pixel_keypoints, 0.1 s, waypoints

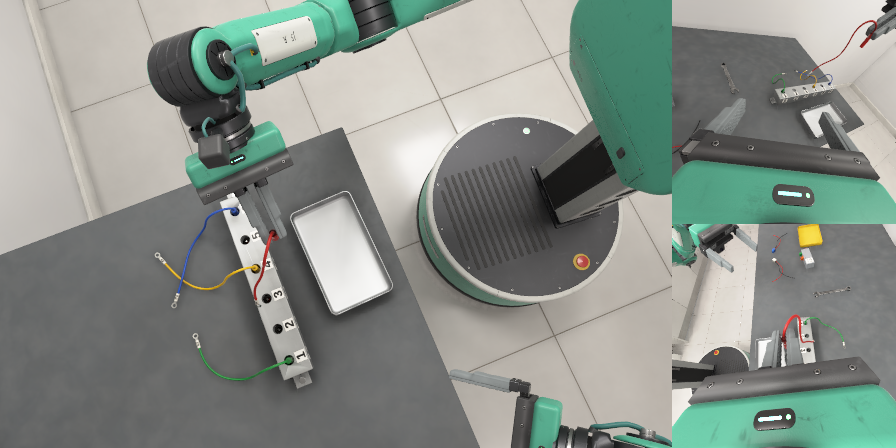R -80 8 637, 33 82 46, -90 43 -11, 8. L 150 254 654, -88 -10 47, 15 -98 8, 110. Camera 932, -1 -22 -98

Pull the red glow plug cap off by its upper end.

R440340548490453546477466547 L717838500623718500609866500
